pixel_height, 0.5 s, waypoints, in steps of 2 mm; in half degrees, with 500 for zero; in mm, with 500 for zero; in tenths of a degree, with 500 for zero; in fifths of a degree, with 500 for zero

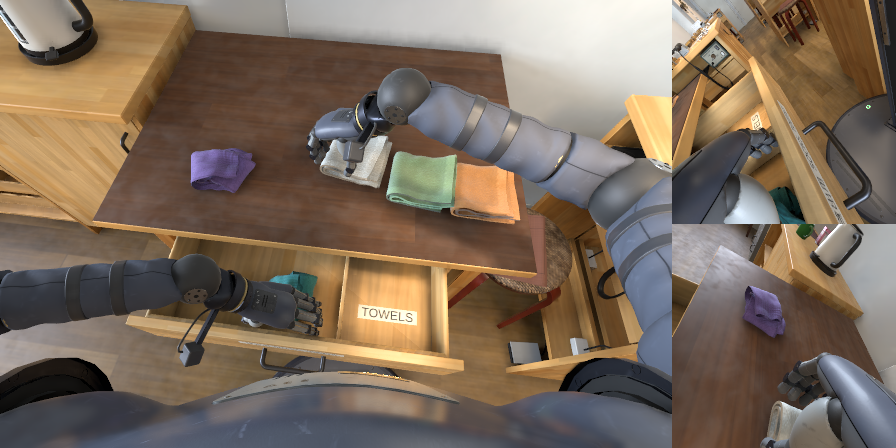R -5 510 405, -1 100 -1, -85 0 53, 50, tips 15 14 125, 21 79 125, 4 79 125, -13 80 122, -28 82 109. L -106 663 128, 0 100 0, -99 0 13, 96, tips 15 21 118, 21 -115 119, 4 -116 120, -12 -116 116, -28 -113 96. Base. Head 0 62. Camera 1396, 0 88 47, 100 0 0

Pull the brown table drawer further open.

R332163443500500500501t500499500i500500500r500500500l500500500 L279331367500500501500t500500500i500501501m500500500r500500500l500500500
